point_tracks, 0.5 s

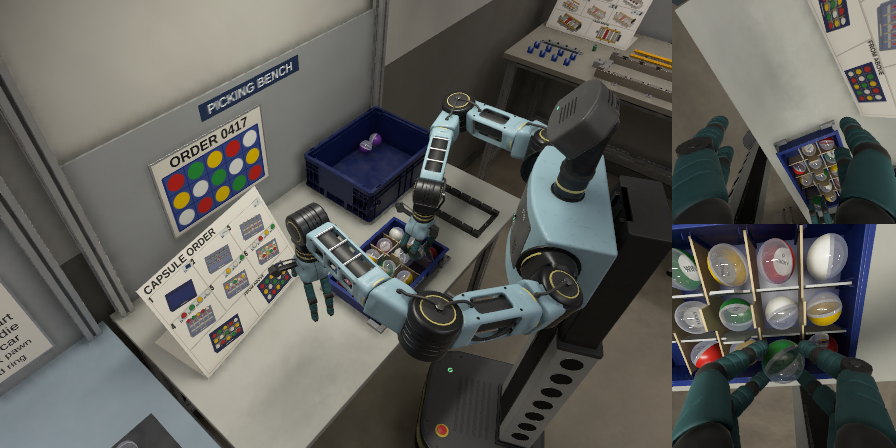R 233 73 1406, -1 70 72, 71 -50 50, 29, tips 19 -23 130, 19 22 131, -19 22 130, -19 -23 131. L -55 153 1115, 0 69 72, -40 -66 64, 112, tips 18 66 131, 19 -66 131, -19 -66 131, -19 66 131. Base. Camera 1160, 0 -69 -72
0: (421.3, 218.9, 1.320)
1: (410.3, 252.6, 1.394)
2: (420.9, 243.7, 1.418)
3: (0.019, -0.023, 0.130)
4: (0.019, 0.022, 0.131)
5: (-0.019, 0.022, 0.130)
6: (-0.019, -0.023, 0.131)
10: (308.8, 255.9, 1.028)
11: (300.8, 268.9, 1.157)
12: (321.9, 312.0, 1.073)
13: (0.018, 0.066, 0.131)
14: (0.019, -0.066, 0.131)
15: (-0.019, -0.066, 0.131)
16: (-0.019, 0.066, 0.131)
base: (0.000, 0.000, 0.000)

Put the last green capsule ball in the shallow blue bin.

0: (424.8, 224.9, 1.317)
1: (415.7, 256.9, 1.395)
2: (422.5, 250.2, 1.412)
3: (0.019, -0.016, 0.128)
4: (0.019, 0.010, 0.127)
5: (-0.019, 0.011, 0.127)
6: (-0.019, -0.011, 0.127)
10: (308.9, 255.9, 1.028)
11: (300.9, 268.8, 1.157)
12: (321.9, 312.0, 1.073)
13: (0.019, 0.066, 0.131)
15: (-0.019, -0.065, 0.131)
